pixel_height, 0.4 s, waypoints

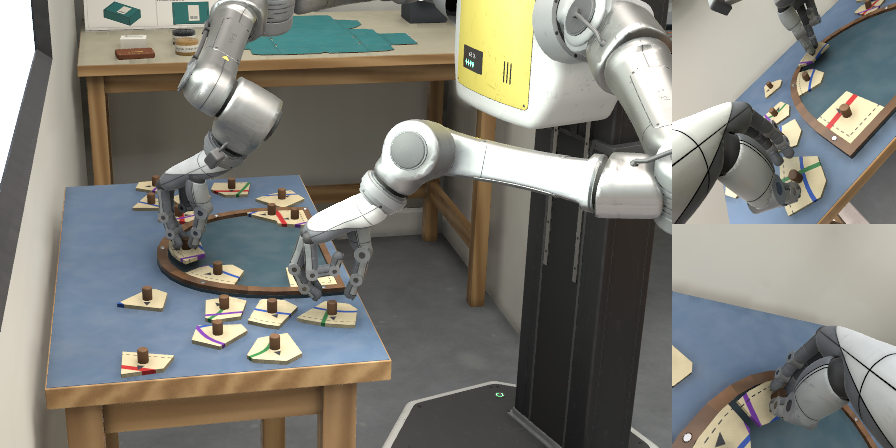R -219 634 1560, 0 100 0, -88 0 47, 6, tips 16 38 134, 26 60 136, 7 60 135, -11 45 64. L 3 635 1387, 0 100 1, 100 0 -7, 30, tips 15 -28 134, 26 -74 135, 7 -74 135, -11 -44 71. Base. Camera 679, 0 36 93, 100 -1 0

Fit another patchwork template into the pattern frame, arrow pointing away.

R186240040500500500494t500505499i499498499m500498499r500500500 L332295032500500500488t501494500i500506500m500506500r500500499
